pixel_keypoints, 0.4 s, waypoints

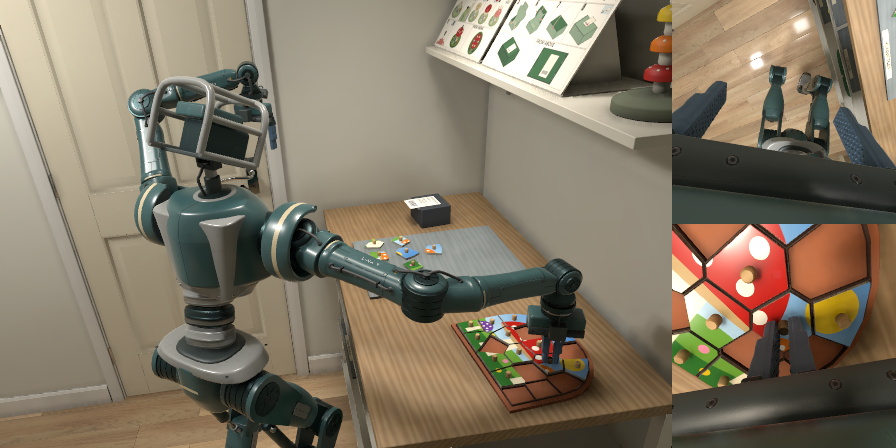R 479 296 1136, 7 90 43, 97 4 -23, 11. L -238 -246 1553, 7 89 44, 85 17 -49, 110. Base. Camera 834, -7 -89 -44

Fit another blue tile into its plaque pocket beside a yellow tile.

R718631500701695502722698499 L416320500 B500500500
